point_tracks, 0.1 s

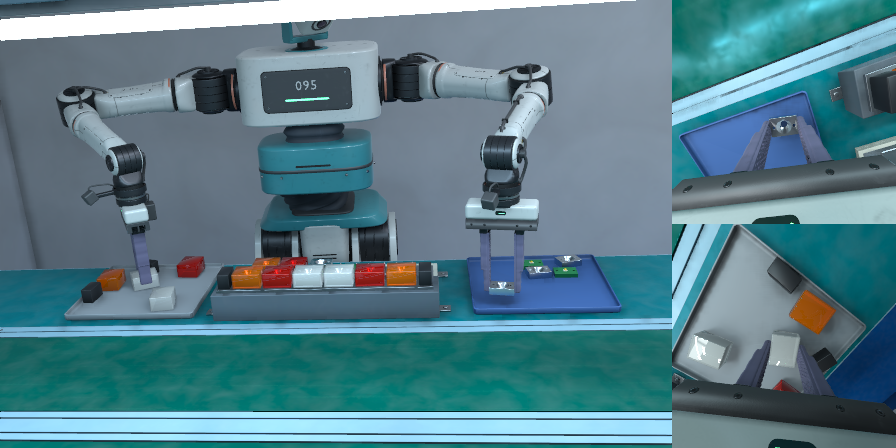R -421 109 1677, 7 94 33, -35 -29 89, 45. L 318 115 1464, 8 94 33, -95 -3 31, 45. Base. Camera 659, -7 -94 -33
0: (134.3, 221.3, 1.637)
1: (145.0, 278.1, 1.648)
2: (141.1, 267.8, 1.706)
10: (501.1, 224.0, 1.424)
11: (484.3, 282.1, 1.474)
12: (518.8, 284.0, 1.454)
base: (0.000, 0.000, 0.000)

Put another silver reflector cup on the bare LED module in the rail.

0: (134.3, 221.1, 1.637)
1: (144.7, 277.1, 1.652)
2: (141.4, 268.4, 1.702)
10: (484.0, 213.4, 1.457)
11: (470.5, 270.9, 1.504)
12: (499.3, 272.0, 1.488)
